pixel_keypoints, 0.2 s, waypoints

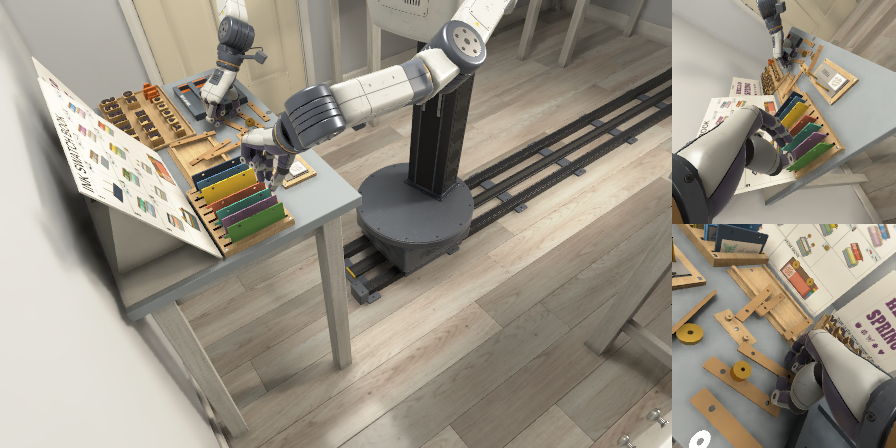R -294 -275 1202, 6 69 72, -63 59 -51, 13, tips 17 27 106, 18 67 107, 6 43 75, -10 40 66, -21 39 59. L -123 -82 820, -25 73 64, 54 65 -53, 13, tips 15 -33 125, 23 -61 126, 7 -61 126, -10 -40 66, -21 -39 60. Base. Camera 1467, -6 -69 -72

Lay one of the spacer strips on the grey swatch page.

R381291507395347505388354508t500499499i500500500m500500500r500500500l501500501 L444348501438442499428423503t500500500r500500500l500500500 B500500500
